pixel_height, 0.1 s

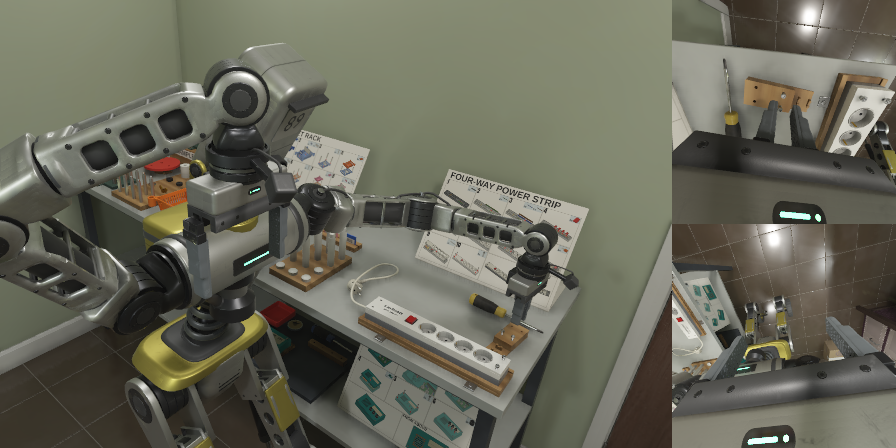R -97 322 515, 0 100 0, -61 0 -79, 110. L 473 699 948, 0 100 0, -72 0 -70, 19. Base. Camera 793, 2 45 89, 100 -5 0

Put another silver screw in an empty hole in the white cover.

L517321079
